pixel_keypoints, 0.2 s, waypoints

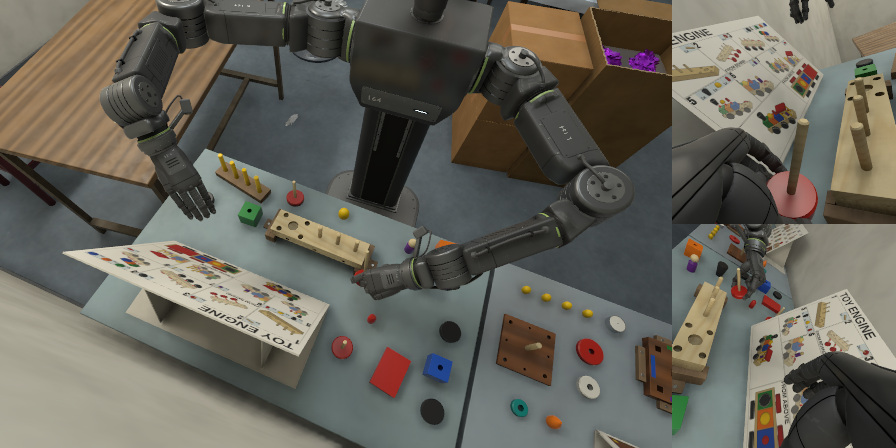R -282 -61 693, -6 46 89, 61 72 -33, 81, tips 13 -10 103, 18 89 104, 3 90 105, -11 90 102, -24 88 86. L 68 122 769, -28 20 94, 93 -20 32, 27, tips 13 -13 104, 13 -67 105, 5 -38 53, -8 -35 48, -18 -34 43. Base. Camera 801, 6 -46 -89

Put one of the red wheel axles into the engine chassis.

R342399500 L534558501525577492511579500t501482497i502519497m500500500r500500500l500500500
